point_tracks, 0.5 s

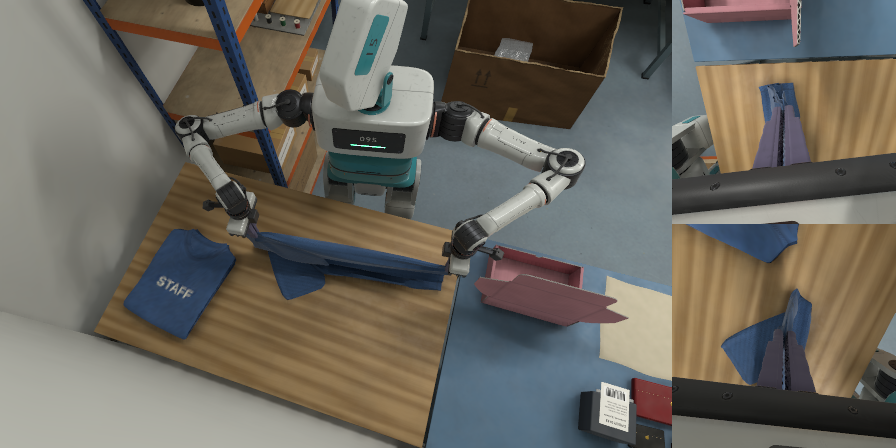R -265 28 1318, 6 40 91, 20 -90 39, 4. L 344 130 1232, 6 40 92, -20 90 -38, 4. Base. Camera 1397, -6 -41 -91
0: (243.1, 216.2, 1.208)
1: (251.9, 235.1, 1.313)
2: (254.0, 228.3, 1.322)
10: (457.4, 253.1, 1.122)
11: (448.4, 269.8, 1.228)
12: (449.1, 262.4, 1.237)
base: (0.000, 0.000, 0.000)

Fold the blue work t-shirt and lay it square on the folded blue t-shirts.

0: (242.1, 229.8, 1.218)
1: (251.1, 246.8, 1.324)
2: (253.0, 240.4, 1.333)
10: (454.3, 267.6, 1.133)
11: (445.9, 282.5, 1.240)
12: (446.6, 275.1, 1.248)
